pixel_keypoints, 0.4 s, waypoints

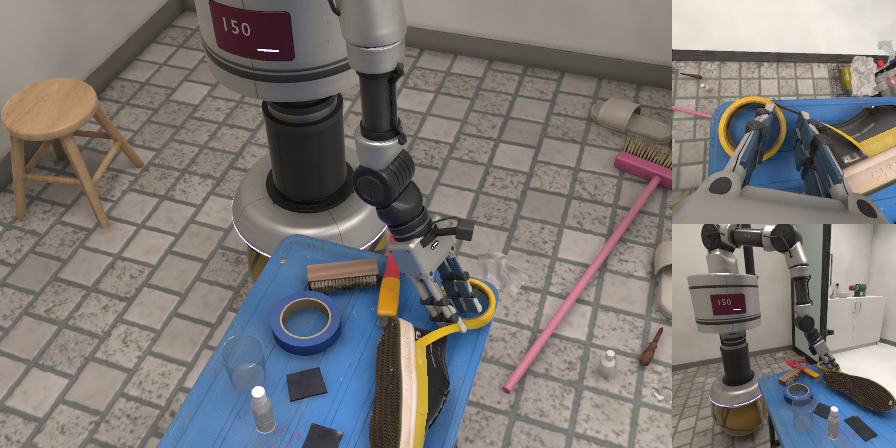R 190 136 1192, 47 81 36, -60 59 -54, 34. Camera 986, -5 -71 -71

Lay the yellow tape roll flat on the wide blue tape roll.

R586537500623619494614635506
